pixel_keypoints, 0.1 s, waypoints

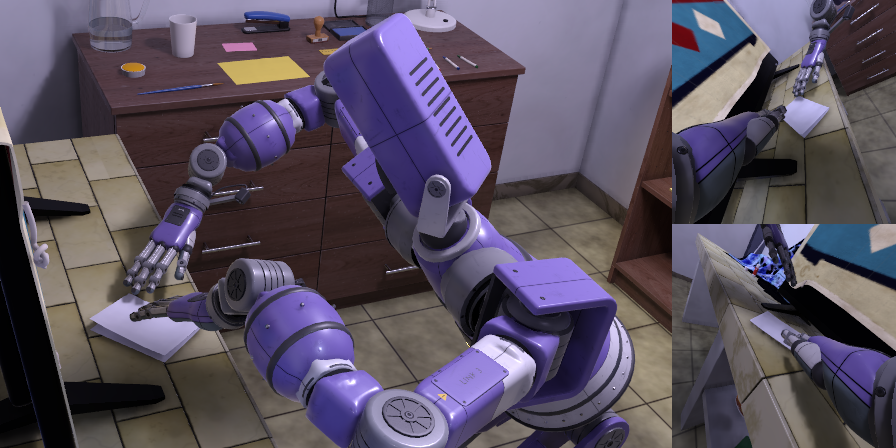R -292 104 1633, -17 93 32, -36 24 -90, 30, tips 56 104 75, 27 144 96, 5 153 102, -18 145 98. L -204 191 1322, -20 84 50, 74 46 -48, 30, tips 55 -104 75, 26 -144 97, 5 -153 102, -18 -145 97. Camera 1766, 9 -85 -53

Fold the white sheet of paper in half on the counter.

R344510507343595508328610505t500500500i500500500m500501499r500500499 L368595500369708501348682500t500500500i500501501m500500500r500501500
